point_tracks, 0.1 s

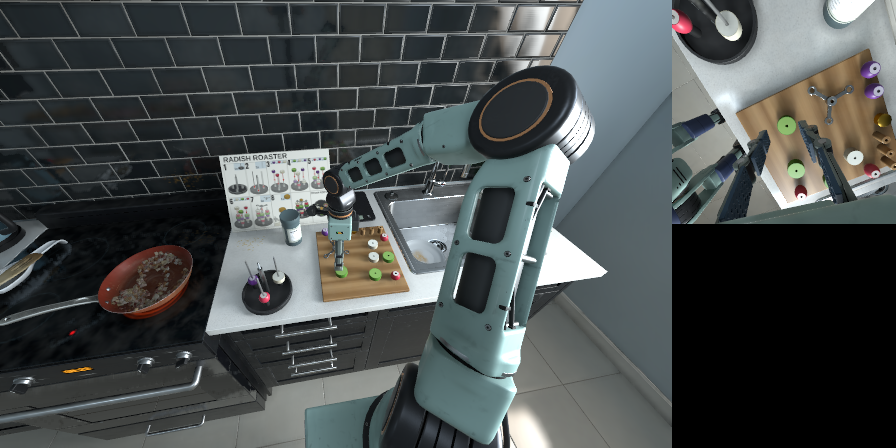R 10 104 736, -1 74 67, 4 -67 74, 52. Base. Camera 670, 0 -74 -67
0: (338.9, 228.2, 0.656)
1: (337.8, 265.3, 0.710)
2: (338.5, 247.5, 0.763)
base: (0.000, 0.000, 0.000)

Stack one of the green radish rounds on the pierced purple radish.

0: (342.0, 233.4, 0.672)
1: (340.9, 269.2, 0.726)
2: (341.4, 251.5, 0.779)
